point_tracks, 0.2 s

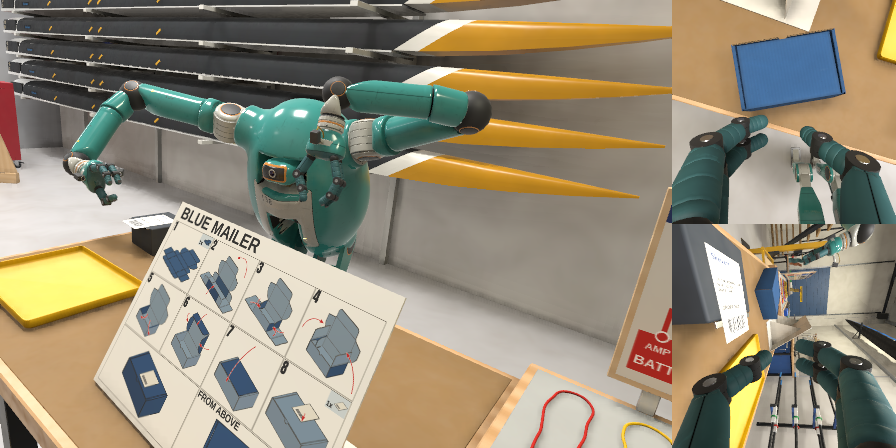R -577 -91 1155, 73 35 -59, 16 -92 -35, 25, tips 0 -22 145, 12 20 146, -12 20 146. L -47 -59 980, -22 97 -2, -91 -20 36, 35, tips 0 26 145, 12 -25 147, -12 -25 147. Base. Camera 465, 10 -95 -29
0: (92.5, 174.6, 1.226)
1: (111.8, 196.1, 1.163)
2: (111.6, 179.5, 1.147)
3: (0.000, -0.022, 0.145)
4: (0.012, 0.020, 0.146)
5: (-0.012, 0.020, 0.146)
10: (325.9, 142.9, 0.983)
11: (302.6, 193.9, 0.990)
12: (324.9, 198.3, 0.970)
13: (0.000, 0.026, 0.145)
14: (0.012, -0.025, 0.147)
15: (-0.012, -0.025, 0.147)
base: (0.000, 0.000, 0.000)

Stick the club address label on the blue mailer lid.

0: (93.0, 189.5, 1.221)
1: (112.0, 212.0, 1.158)
2: (111.7, 195.4, 1.142)
4: (0.012, 0.021, 0.147)
5: (-0.012, 0.021, 0.146)
10: (325.6, 142.9, 0.982)
11: (302.3, 193.9, 0.990)
12: (324.7, 198.4, 0.969)
13: (0.000, 0.027, 0.146)
15: (-0.012, -0.026, 0.147)
